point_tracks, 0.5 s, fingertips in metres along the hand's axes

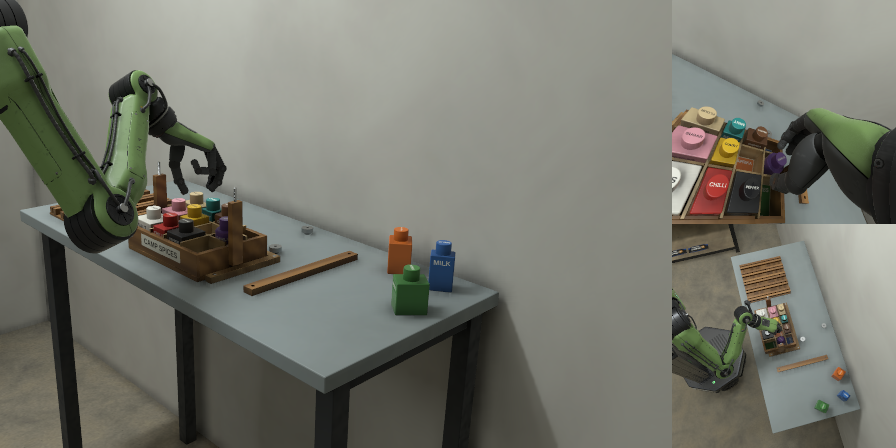R -276 -76 1429, 5 95 30, 90 -17 41, 38, tips 15 20 124, 24 73 125, 6 73 126, -10 40 66. Base. Camera 557, 4 -95 -32
0: (190.2, 125.0, 1.393)
1: (182.3, 187.0, 1.417)
2: (210.7, 182.7, 1.441)
3 thumb: (0.015, 0.020, 0.124)
4 index: (0.024, 0.073, 0.125)
5 middle: (0.006, 0.073, 0.126)
6 ring: (-0.010, 0.040, 0.066)
base: (0.000, 0.000, 0.000)

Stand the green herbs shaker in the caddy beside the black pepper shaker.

0: (241.4, 119.0, 1.413)
1: (236.4, 181.0, 1.436)
2: (265.1, 175.9, 1.451)
3 thumb: (0.014, 0.020, 0.124)
4 index: (0.024, 0.074, 0.125)
5 middle: (0.006, 0.074, 0.126)
